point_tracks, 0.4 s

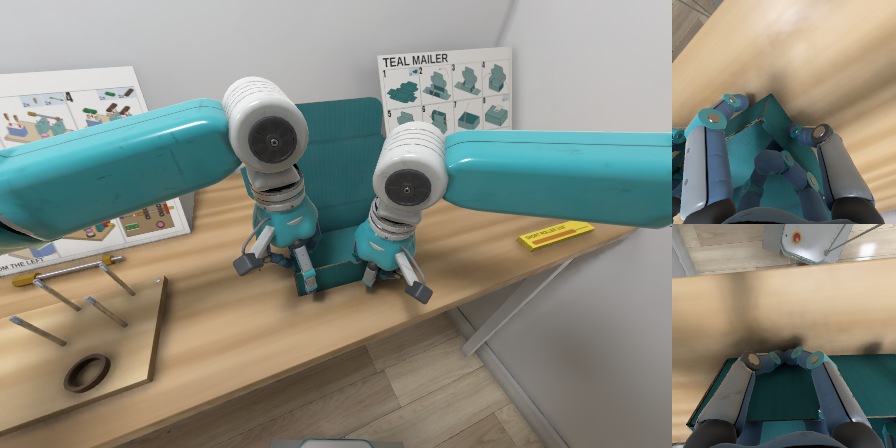R 64 81 404, -6 65 76, -87 -40 28, 1, tips 0 -7 123, 8 0 123, 0 7 123, -7 0 122. L -65 54 380, 1 69 72, -87 36 -33, 8, tips 0 12 123, 56 0 123, 0 -10 121, 17 0 79. Base. Head 1 43. Camera 1169, 0 -73 -68
0: (389.0, 225.7, 0.313)
1: (378.5, 274.3, 0.401)
2: (367.3, 268.7, 0.407)
3: (0.000, -0.007, 0.123)
4: (0.008, 0.000, 0.123)
5: (0.000, 0.007, 0.123)
6: (-0.007, 0.000, 0.122)
10: (280.7, 199.6, 0.294)
11: (285.7, 261.0, 0.376)
12: (302.3, 253.7, 0.385)
13: (0.000, 0.012, 0.123)
14: (0.056, 0.000, 0.123)
15: (0.000, -0.010, 0.121)
16: (0.017, 0.000, 0.079)
base: (0.000, 0.000, 0.000)
head: (0.014, 0.755)

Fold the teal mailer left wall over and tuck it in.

0: (388.0, 232.9, 0.322)
1: (378.3, 279.4, 0.410)
2: (367.7, 274.0, 0.416)
3: (0.000, 0.004, 0.116)
4: (-0.007, 0.000, 0.113)
5: (0.000, -0.011, 0.112)
6: (0.010, 0.000, 0.112)
10: (282.1, 204.6, 0.301)
11: (288.9, 262.9, 0.384)
12: (300.7, 257.7, 0.391)
13: (0.000, 0.007, 0.121)
14: (0.057, 0.000, 0.123)
15: (0.000, 0.001, 0.114)
16: (0.018, 0.000, 0.079)
head: (0.012, 0.754)
